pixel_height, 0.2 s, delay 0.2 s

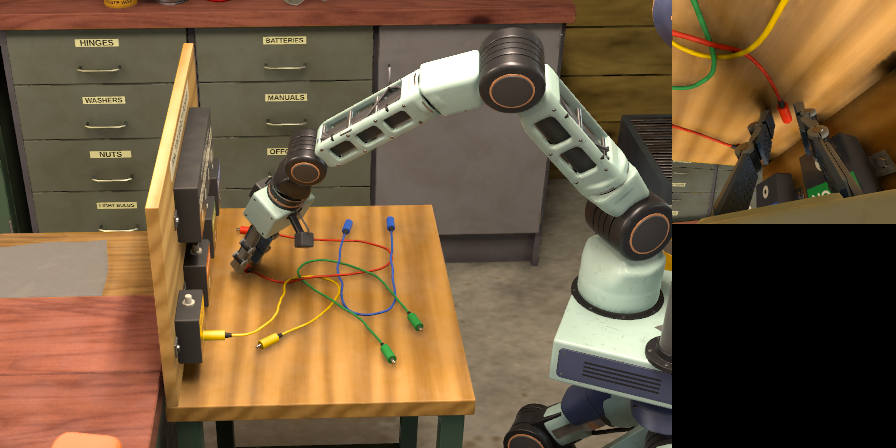R -152 1010 1558, -38 87 32, -65 -1 -76, 29. Base. Camera 1043, 0 52 86, 100 0 0

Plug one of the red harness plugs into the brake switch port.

R244260021500500500500 B500500500
